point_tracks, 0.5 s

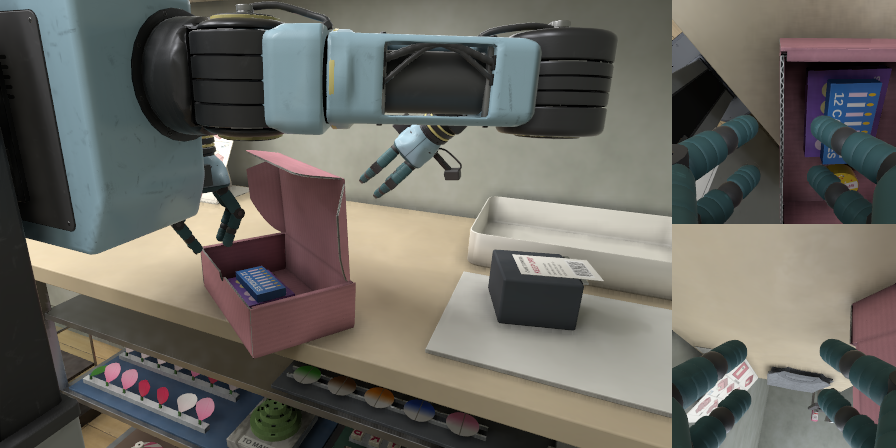R 80 -85 844, -59 51 62, -43 45 -78, 45, tips 18 -31 131, 19 30 131, -19 31 131, -19 -31 131. L -203 24 729, 7 96 26, 86 -19 47, 32, tips 19 24 131, 19 -24 131, -19 -24 131, -19 24 131. Base. Camera 1223, 1 -95 -33
0: (424.6, 136.2, 0.770)
1: (384.2, 170.8, 0.870)
2: (371.9, 183.7, 0.819)
3: (0.018, -0.031, 0.131)
4: (0.019, 0.030, 0.131)
5: (-0.019, 0.031, 0.131)
6: (-0.019, -0.031, 0.131)
10: (196.8, 163.4, 0.699)
11: (223.9, 234.9, 0.742)
12: (191.6, 241.5, 0.717)
13: (0.019, 0.024, 0.131)
14: (0.019, -0.024, 0.131)
15: (-0.019, -0.024, 0.131)
16: (-0.019, 0.024, 0.131)
base: (0.000, 0.000, 0.000)

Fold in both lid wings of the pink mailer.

0: (423.3, 136.2, 0.772)
1: (383.3, 170.6, 0.872)
2: (370.8, 183.7, 0.821)
10: (196.5, 163.6, 0.700)
11: (223.7, 234.9, 0.743)
12: (191.1, 241.6, 0.719)
14: (0.019, -0.025, 0.131)
